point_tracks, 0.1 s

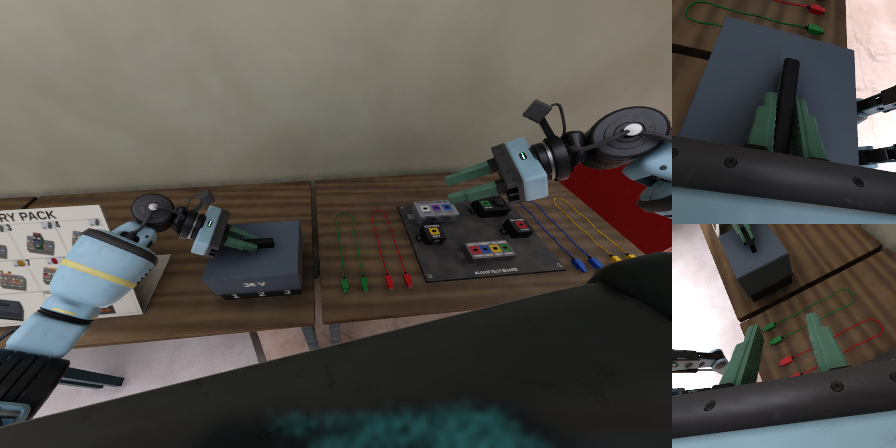R 227 -68 430, -80 23 55, 22 -74 63, 44. L -213 49 571, 80 34 49, 8 75 -65, 16. Base. Camera 614, 0 -66 -75
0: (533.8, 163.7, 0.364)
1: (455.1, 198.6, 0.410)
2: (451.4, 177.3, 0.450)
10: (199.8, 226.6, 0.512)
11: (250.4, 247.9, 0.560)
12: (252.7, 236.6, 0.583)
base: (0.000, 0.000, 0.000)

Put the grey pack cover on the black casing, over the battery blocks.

0: (533.9, 163.7, 0.363)
1: (455.1, 198.7, 0.409)
2: (451.3, 177.3, 0.450)
10: (200.2, 227.2, 0.514)
11: (249.7, 253.2, 0.552)
12: (253.7, 232.7, 0.594)
